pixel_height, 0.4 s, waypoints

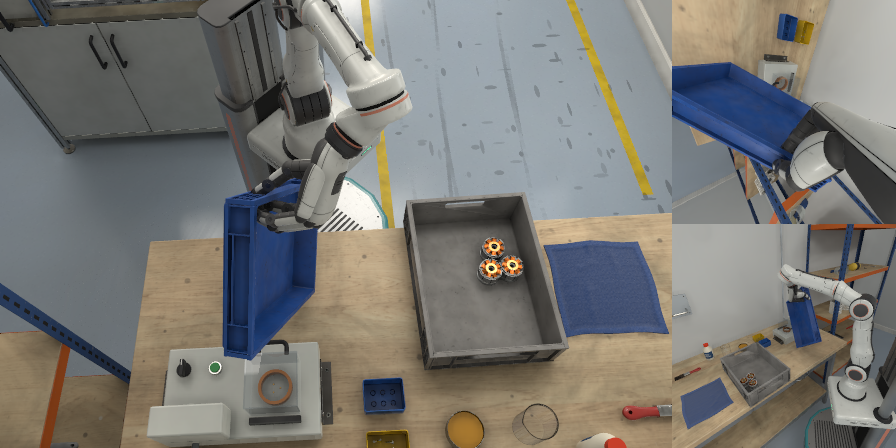R -159 806 509, -91 39 14, 15 62 -77, 0, tips 23 52 175, 24 71 178, 6 71 176, -18 70 173, -39 75 154. Camera 1246, -3 87 49, 100 3 0

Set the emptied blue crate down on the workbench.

R193203396492529478500t504531487i504479491m501493497r501496498l500500500
